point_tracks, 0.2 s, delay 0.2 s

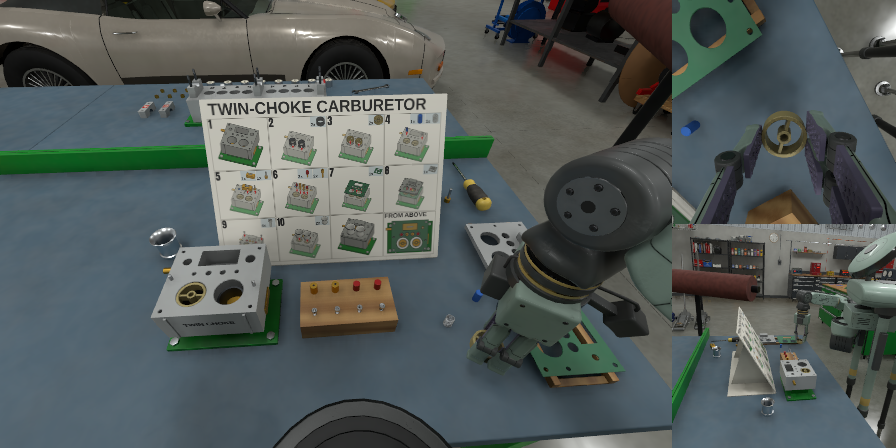R 205 153 381, 1 71 70, -49 62 -62, 38. Base. Head 13 45. Camera 1318, 0 -71 -70
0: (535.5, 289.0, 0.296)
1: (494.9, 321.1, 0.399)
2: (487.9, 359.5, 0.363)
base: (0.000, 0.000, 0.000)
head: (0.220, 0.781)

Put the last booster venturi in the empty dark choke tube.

0: (447.0, 261.7, 0.291)
1: (423.3, 301.4, 0.393)
2: (419.8, 338.3, 0.357)
